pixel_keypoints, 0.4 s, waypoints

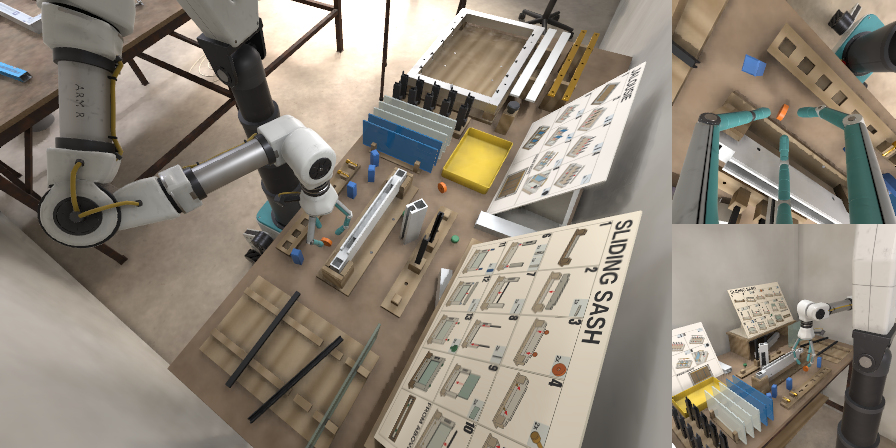R -27 24 839, 7 51 86, 40 -80 44, 48, tips 0 -30 199, 26 15 199, -26 15 199. Base. Camera 1590, -7 -50 -86

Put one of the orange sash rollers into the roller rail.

R484476504484527506493501500t500507500i493496500m507496500 B500500500
